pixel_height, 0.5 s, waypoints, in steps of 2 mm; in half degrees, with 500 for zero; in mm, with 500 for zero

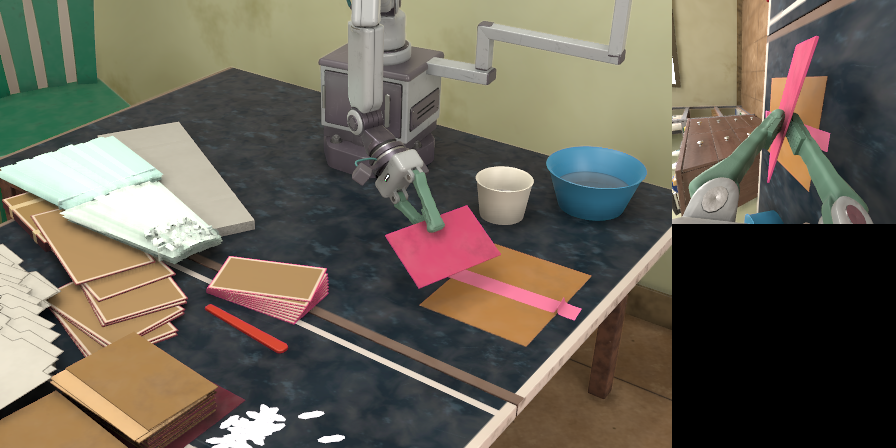R 146 719 1277, 47 56 -68, -33 83 45, 1. Camera 1333, 0 49 87, 100 1 0

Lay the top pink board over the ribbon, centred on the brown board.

R482240296500465500499
